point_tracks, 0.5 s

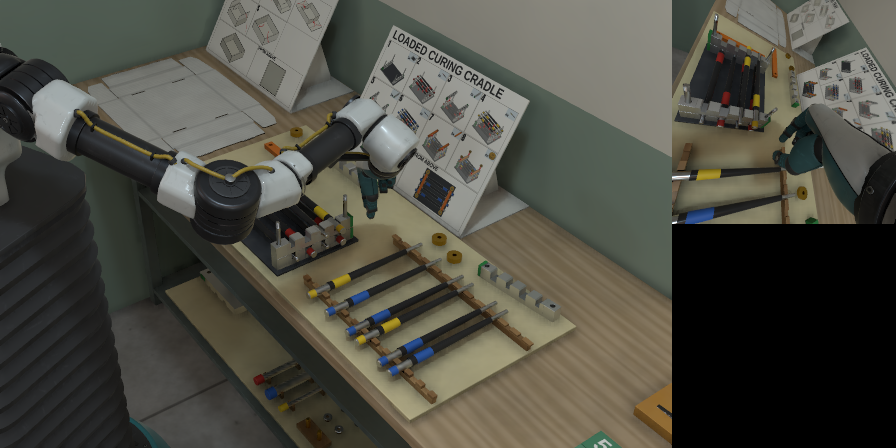R 61 -32 1728, 1 81 59, -17 -58 80, 7, tips 15 31 124, 15 62 126, 6 44 74, -10 40 66, -22 39 60. Base. Camera 1138, 0 -81 -59
0: (368.9, 149.9, 1.657)
1: (369.4, 209.8, 1.718)
2: (366.5, 201.6, 1.739)
3: (0.015, 0.031, 0.124)
4: (0.015, 0.062, 0.126)
5: (0.006, 0.044, 0.074)
6: (-0.010, 0.040, 0.066)
7: (-0.022, 0.039, 0.060)
base: (0.000, 0.000, 0.000)

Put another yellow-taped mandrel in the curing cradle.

0: (360.2, 188.3, 1.646)
1: (363.3, 247.0, 1.707)
2: (355.6, 239.2, 1.726)
3: (0.015, 0.032, 0.124)
7: (-0.021, 0.039, 0.060)
